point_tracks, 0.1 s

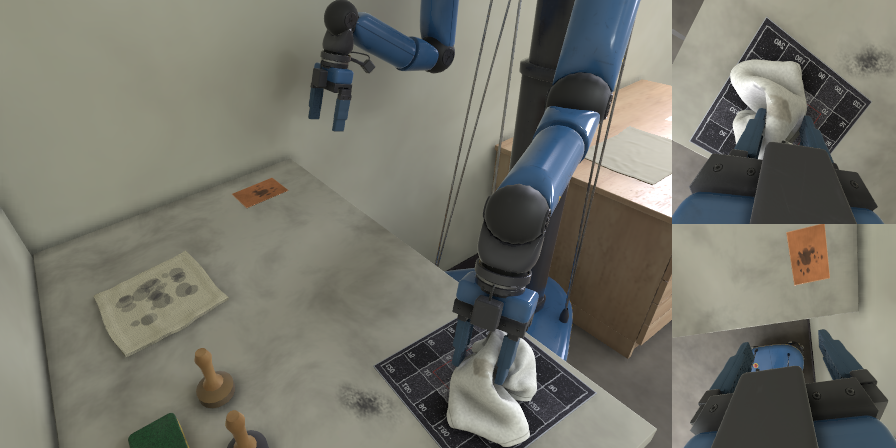R -24 -248 1096, -16 89 42, -57 -43 70, 94. L 204 197 651, -10 94 33, -82 -26 51, 50. Camera 1478, -10 -81 -58
0: (332.9, 66.6, 1.045)
1: (338.8, 125.7, 1.056)
2: (312.4, 112.6, 1.136)
10: (497.7, 286.4, 0.612)
11: (455.7, 352.4, 0.669)
12: (504.5, 373.1, 0.633)

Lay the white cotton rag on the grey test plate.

0: (332.9, 66.6, 1.045)
1: (338.8, 125.6, 1.056)
2: (312.4, 112.6, 1.136)
10: (497.6, 286.5, 0.612)
11: (455.7, 352.4, 0.669)
12: (504.6, 373.2, 0.633)
